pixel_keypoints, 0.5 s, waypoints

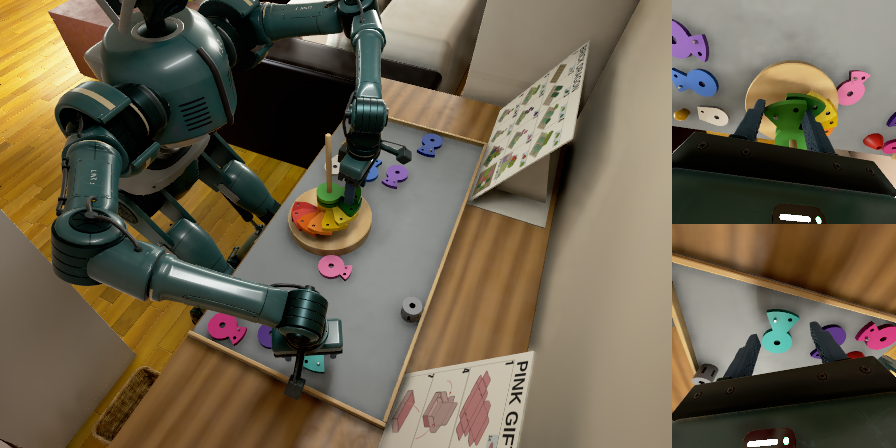R -46 234 781, 0 51 86, -100 5 -3, 70. L 43 -75 960, -8 60 80, -46 69 -56, 52. Base. Camera 1564, -1 -63 -78

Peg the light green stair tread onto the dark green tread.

R470662500 L524392504509470499526431509 B500500500
